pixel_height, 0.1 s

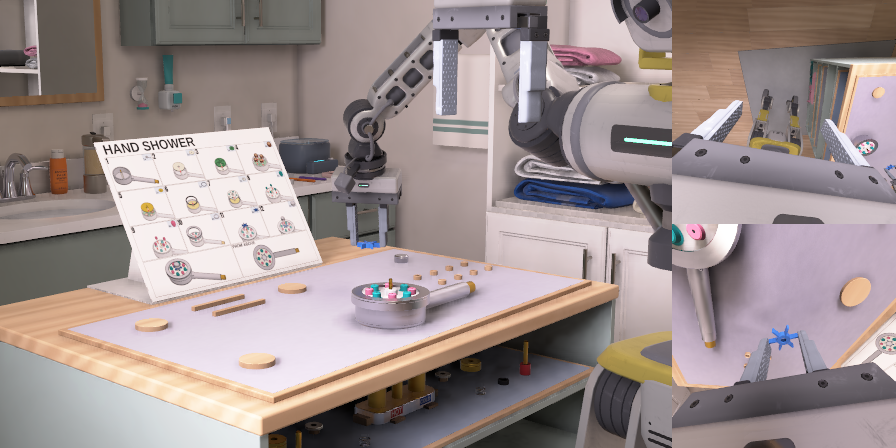R 55 334 1727, 5 97 24, -98 -1 22, 39. L 144 64 999, 0 100 0, -54 0 84, 110. Base. Camera 442, 0 18 98, 100 0 0

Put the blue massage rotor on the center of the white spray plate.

R374243108499500500492 L485106377
